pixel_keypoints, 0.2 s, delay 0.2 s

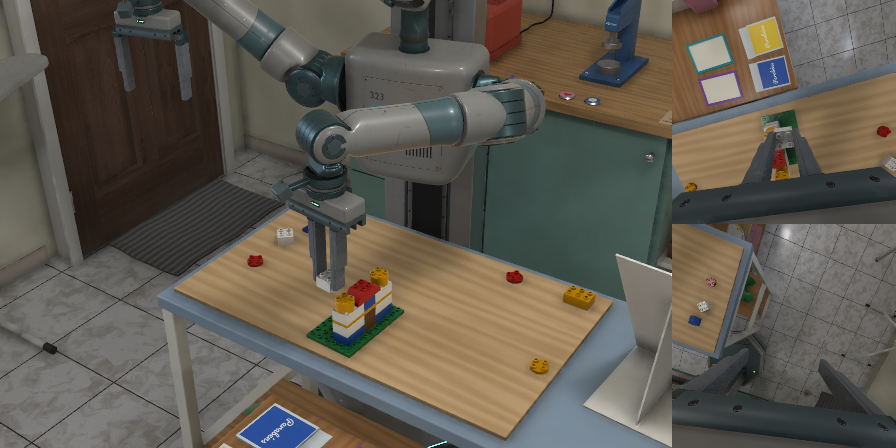R -369 -280 1910, 3 85 52, -91 -18 36, 128. L -12 89 1539, 3 86 52, -72 -34 60, 30. Base. Camera 1009, -3 -85 -52

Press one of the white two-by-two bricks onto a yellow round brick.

R314214500352304500293290500 L504499494497585491516596497 B500500500
